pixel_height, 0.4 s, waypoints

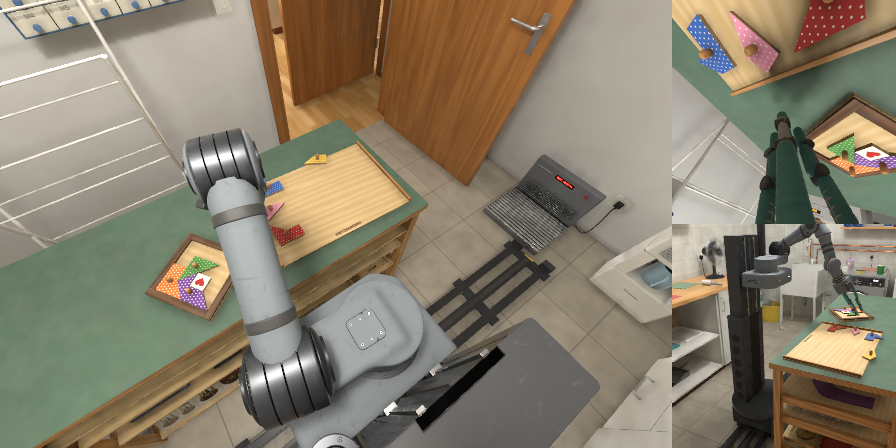R -307 747 503, -39 84 37, 62 54 -57, 29. Base. Camera 840, 0 84 54, 100 0 0

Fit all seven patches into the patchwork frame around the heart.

R266199073501528500500 B500500500
